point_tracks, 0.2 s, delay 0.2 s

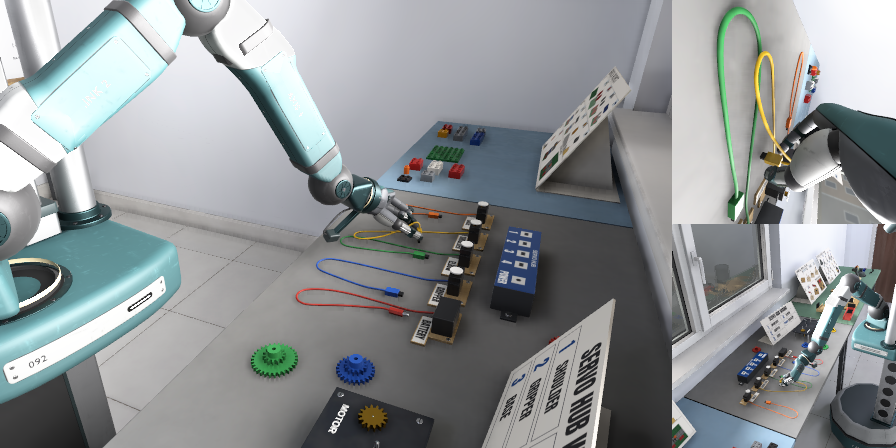R 159 11 952, 80 58 18, 11 -43 90, 12, tips 16 28 125, 16 66 126, 6 43 74. Base. Camera 452, 1 -90 -44
0: (367.5, 193.3, 0.930)
1: (415.2, 232.3, 0.938)
2: (414.6, 225.3, 0.966)
3: (0.016, 0.028, 0.125)
4: (0.016, 0.066, 0.126)
5: (0.006, 0.043, 0.074)
base: (0.000, 0.000, 0.000)

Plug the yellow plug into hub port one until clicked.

0: (369.0, 193.4, 0.930)
1: (416.6, 231.9, 0.939)
2: (416.1, 226.0, 0.963)
3: (0.016, 0.034, 0.125)
4: (0.016, 0.060, 0.126)
